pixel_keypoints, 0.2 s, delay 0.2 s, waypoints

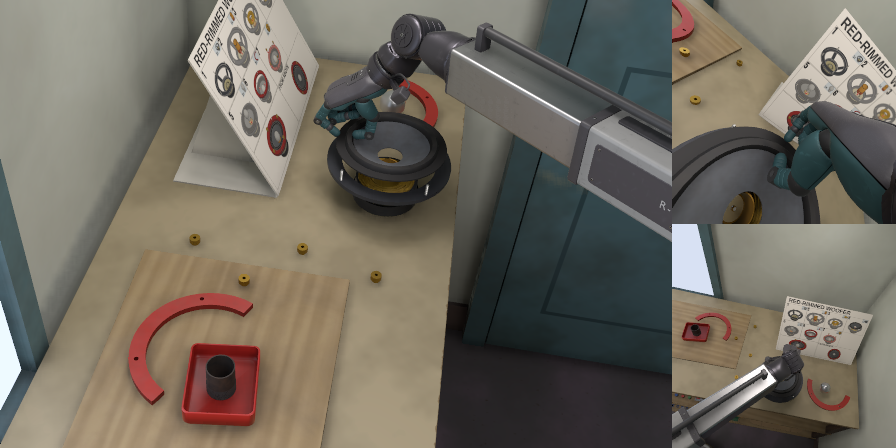R 18 -148 1509, 0 73 68, -98 -12 13, 5, tips 18 29 105, 18 65 105, 7 33 71, -7 29 64, -17 31 57. Base. Camera 1059, 7 -72 -70

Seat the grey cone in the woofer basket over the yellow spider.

R509289504514377504503375504t500506497i501492496m500500500r500500499l501500501 B500500500
